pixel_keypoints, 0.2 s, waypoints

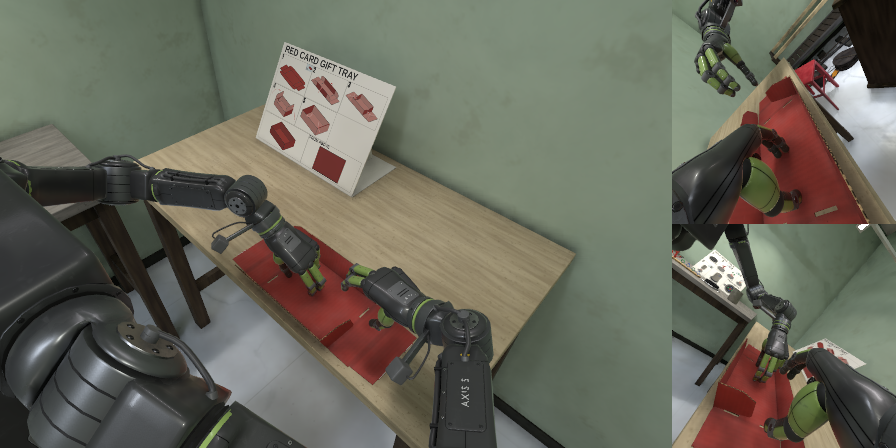R 47 143 743, -33 34 88, -54 -84 11, 65, tips 15 7 124, 24 86 125, 6 86 125, -10 40 66, -21 39 59. L -76 122 887, 11 63 77, -80 -40 45, 54, tips 15 -12 124, 24 -82 125, 6 -81 125, -10 -40 66, -21 -39 60. Base. Camera 1538, 0 -72 -69

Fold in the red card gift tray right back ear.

R578613526556655528532591522t500500500i500500500m500500500r500500500l500500500 L453543509448576510476604510t500501500i504492501m500500500r500500499l500500500 B500500500
